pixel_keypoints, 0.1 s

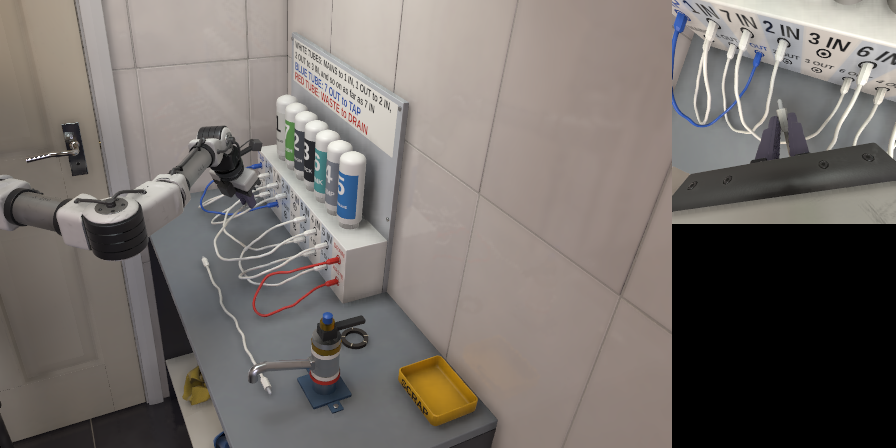R -219 -56 1451, 20 56 81, 84 33 -44, 12. Base. Camera 856, 5 -85 -52

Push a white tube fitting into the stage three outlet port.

R410430521428474514432479515 B500500500
